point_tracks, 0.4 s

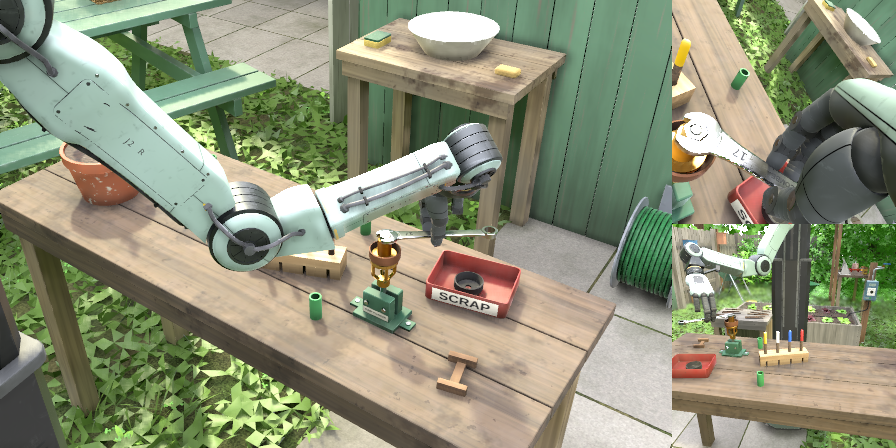R 175 14 1266, 2 81 58, -3 -58 81, 14, tips 20 42 148, 31 75 150, 9 75 151, -14 51 69. Camera 911, -1 -83 -56
0: (439.4, 172.7, 1.195)
1: (436.1, 236.9, 1.252)
2: (433.4, 225.2, 1.280)
3: (0.020, 0.042, 0.148)
4: (0.031, 0.075, 0.150)
5: (0.009, 0.075, 0.151)
6: (-0.014, 0.051, 0.069)

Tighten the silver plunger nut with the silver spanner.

0: (438.6, 180.5, 1.175)
1: (434.3, 242.7, 1.237)
2: (435.5, 235.9, 1.253)
3: (0.021, 0.043, 0.147)
4: (0.031, 0.071, 0.149)
5: (0.008, 0.067, 0.147)
